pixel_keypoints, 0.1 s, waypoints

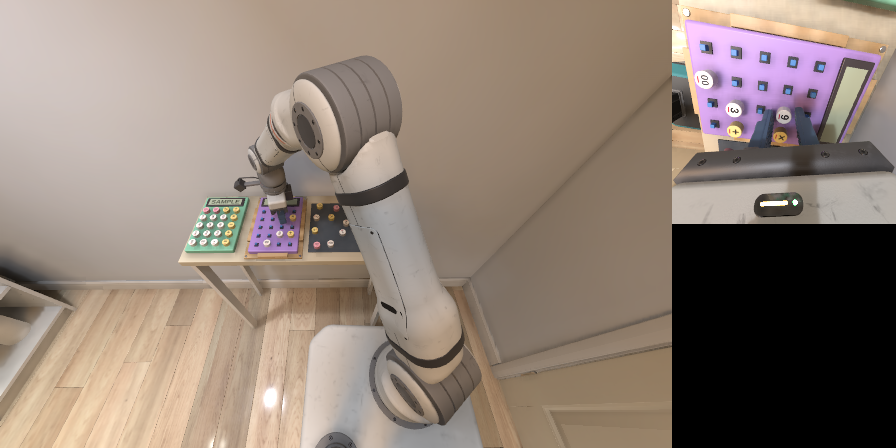R -170 -26 759, -1 61 79, -25 -77 59, 28. Camera 628, 0 -62 -79

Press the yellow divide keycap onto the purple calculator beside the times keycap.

R438445500446495500445478500
